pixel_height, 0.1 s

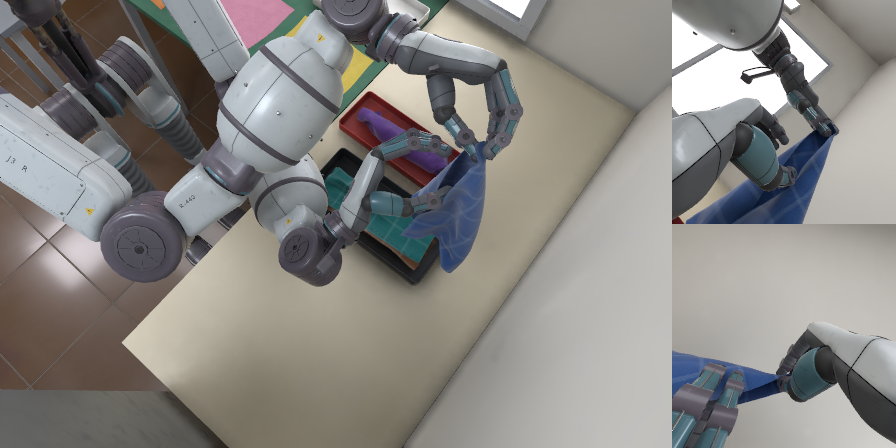R 196 550 310, 24 38 -89, 94 -31 12, 0, tips 20 53 151, 29 67 154, 6 67 153. L 163 645 321, 99 -14 6, 11 42 -90, 43, tips 22 -26 153, 30 -89 155, 6 -90 154. Base. Camera 1047, 0 94 34, 100 0 0

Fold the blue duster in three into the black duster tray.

Rt503512496i500491497m500497499 L440171402499493500498t500499500i500501500m500501500 B500500500
